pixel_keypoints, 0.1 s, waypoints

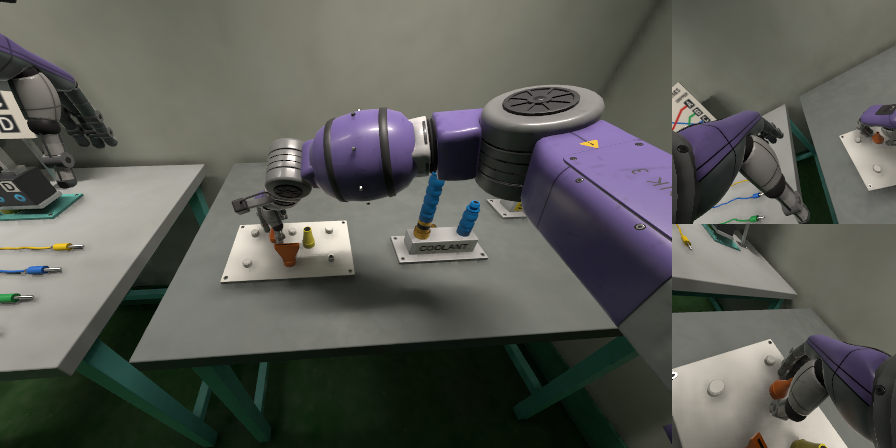R -135 19 556, 0 77 64, -53 -54 65, 37, tips 15 21 124, 24 73 125, 6 73 126, -10 40 66. L -316 -87 320, 0 77 64, 30 61 -73, 96, tips 15 12 123, 21 -106 124, 4 -106 125, -13 -107 122. Camera 399, 0 -77 -64

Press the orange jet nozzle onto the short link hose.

R429443503444525500434501507t500500500i500500500r500500500 L174221499
